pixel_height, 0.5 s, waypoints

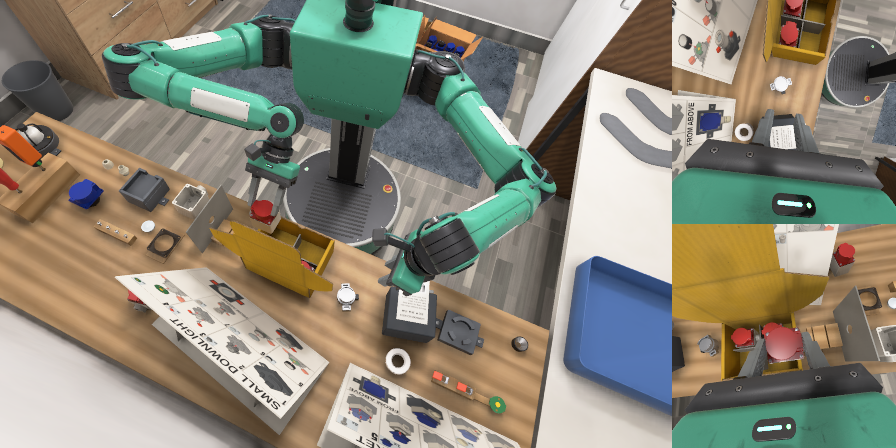R -140 759 452, -27 77 -58, -92 -2 40, 52. L 140 710 267, -29 95 13, 41 1 91, 30. Base. Camera 964, 4 88 47, 100 -5 0

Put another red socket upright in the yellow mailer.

R280217164499500500490 L387272255 B500500500
